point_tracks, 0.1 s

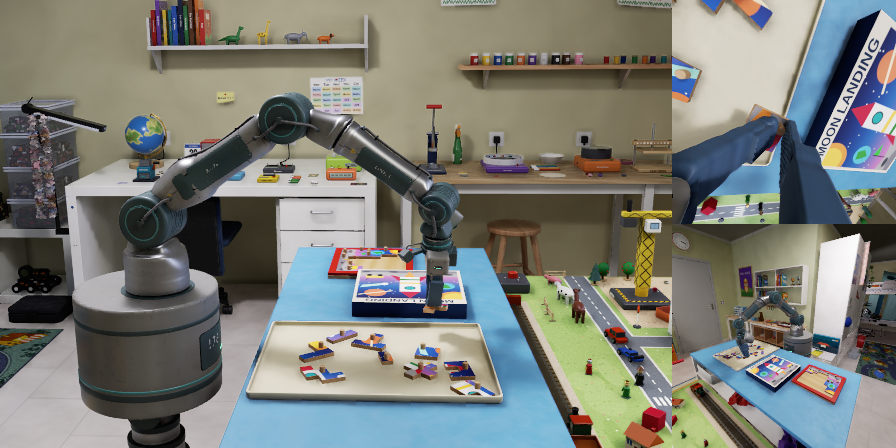R 223 172 1773, 1 87 50, 4 -50 87, 9. Base. Camera 1475, -1 -97 -24
0: (435.0, 253.8, 1.713)
1: (432.7, 302.0, 1.760)
2: (431.8, 294.6, 1.785)
base: (0.000, 0.000, 0.000)

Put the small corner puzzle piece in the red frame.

0: (424.1, 245.9, 1.775)
1: (421.9, 292.6, 1.822)
2: (420.9, 285.7, 1.846)
